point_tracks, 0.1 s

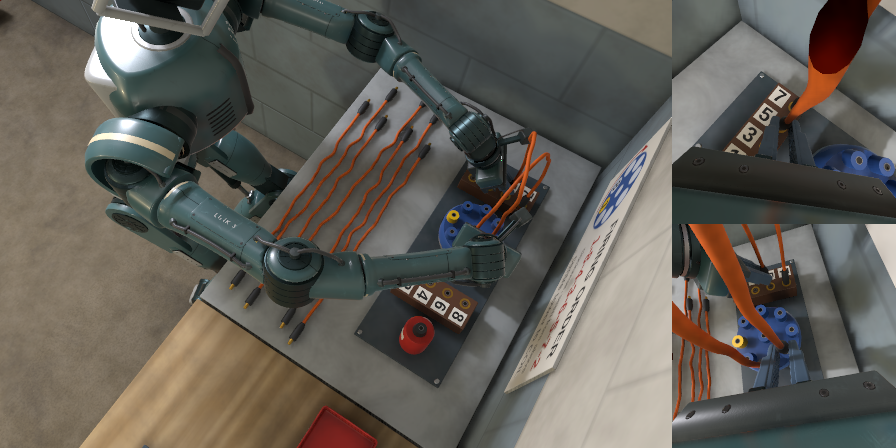R 293 36 1089, 29 -10 95, 84 50 -20, 14. L 367 -83 1208, 56 43 71, -14 89 -43, 14. Base. Camera 1139, 3 -42 -90
0: (484.9, 250.7, 0.975)
1: (479.3, 237.0, 1.093)
2: (495.3, 246.1, 1.086)
10: (486.2, 155.5, 1.123)
11: (506.9, 191.4, 1.200)
12: (507.1, 177.4, 1.215)
base: (0.000, 0.000, 0.000)

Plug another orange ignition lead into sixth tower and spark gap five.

0: (483.0, 253.2, 0.983)
1: (480.9, 241.2, 1.100)
2: (490.3, 246.5, 1.096)
10: (485.6, 157.7, 1.129)
11: (506.3, 190.4, 1.209)
12: (506.5, 182.2, 1.218)
